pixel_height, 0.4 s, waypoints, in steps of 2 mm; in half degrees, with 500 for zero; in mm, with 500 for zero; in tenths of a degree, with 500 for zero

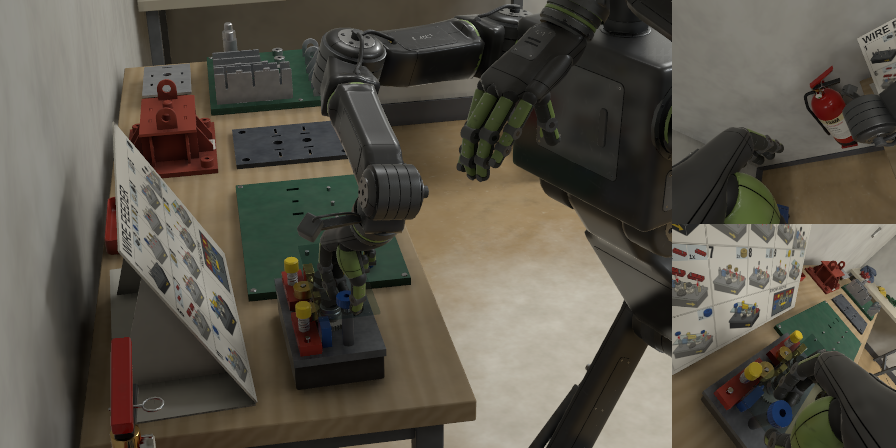R -17 772 1230, 1 100 -1, -47 2 88, 30, tips 15 24 124, 24 69 125, 6 70 125, -10 40 66, -21 38 58. L 169 488 1066, 0 100 0, 85 0 53, 96, tips 15 12 123, 21 -106 124, 4 -106 125, -13 -107 122, -28 -104 102. Base. Camera 1766, -2 47 88, 100 4 0

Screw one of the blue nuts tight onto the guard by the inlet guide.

R346295498501394501499t500500500i500499500m500500500r500500499l500501501 L510148639500500500500 B500500500
